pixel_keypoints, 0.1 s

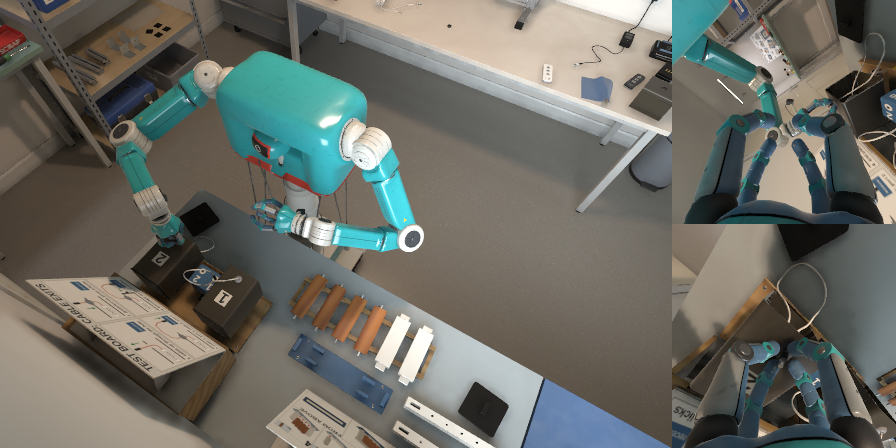R -512 49 1317, -2 53 85, 85 46 -26, 18, tips 0 -16 123, 15 0 123, 0 15 123, -16 0 123. L -238 -39 1257, -93 -29 24, 11 40 91, 29, tips 0 21 123, 22 0 123, 0 -21 123, -22 0 123. Base. Camera 1337, 2 -53 -85

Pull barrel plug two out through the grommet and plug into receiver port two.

R326491500336518499343524501t500505500i496500501m500496501r505500500 L457496500423485503419473497t500500500i500500500m500499500r499500500
